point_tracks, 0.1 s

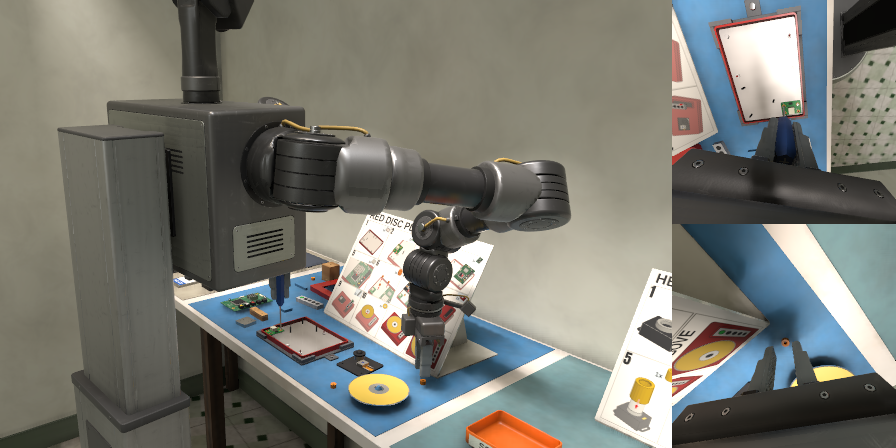R 177 291 1217, -1 97 25, 14 25 -96, 24. L -133 163 1414, 0 97 25, -96 7 -28, 19. Base. Camera 622, 1 -97 -25
0: (424.5, 311.1, 1.187)
1: (418.7, 360.8, 1.238)
2: (424.7, 371.1, 1.196)
10: (277.8, 243.5, 1.383)
11: (270.8, 292.9, 1.408)
12: (286.9, 291.2, 1.419)
base: (0.000, 0.000, 0.000)

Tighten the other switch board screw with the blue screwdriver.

0: (424.5, 311.1, 1.187)
1: (418.7, 360.9, 1.238)
2: (424.8, 371.2, 1.196)
10: (277.6, 243.9, 1.384)
11: (274.6, 292.2, 1.416)
12: (282.7, 292.9, 1.411)
